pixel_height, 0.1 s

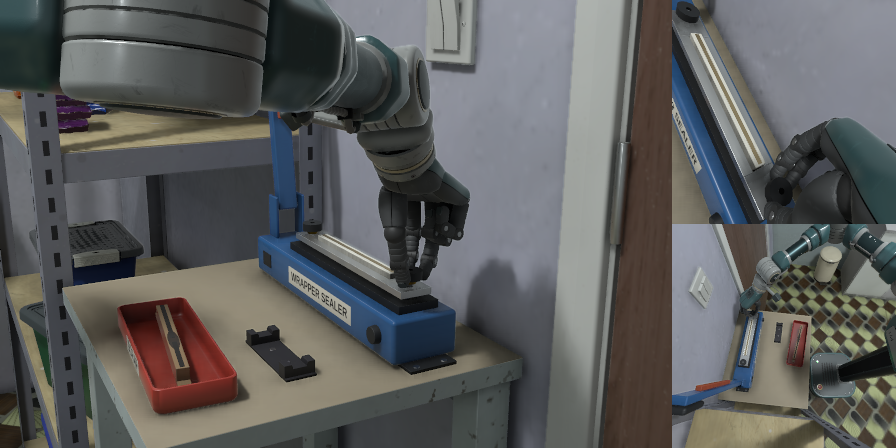R 76 256 779, -1 100 -1, 48 1 88, 18, tips 15 31 124, 23 63 125, 5 63 125, -10 43 56, -22 42 51. Base. Camera 350, 0 26 97, 100 1 0

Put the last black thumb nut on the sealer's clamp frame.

R408269094500500500485t502516495i499492498m501493497r500500500l500500500 B500500500
